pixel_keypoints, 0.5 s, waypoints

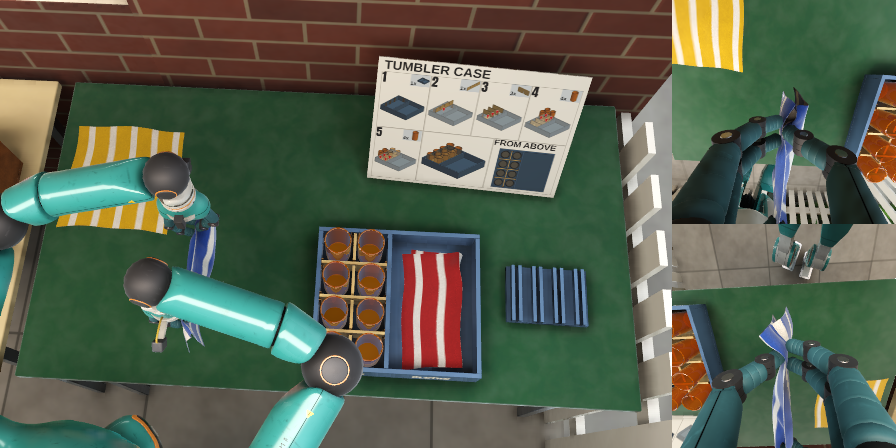R -274 167 1248, 1 34 94, -100 -5 3, 0, tips 0 -7 145, 12 10 147, -12 9 147. L -263 4 1309, 1 34 94, 100 4 -2, 0, tips 0 7 145, 12 -9 146, -12 -9 146. Base. Camera 1461, -1 -34 -94

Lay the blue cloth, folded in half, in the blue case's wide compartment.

R332614500353639500342638500t500522487i500481491m500481491 L346465501365501501355500501t500480488i500518491m500515492 B536412501
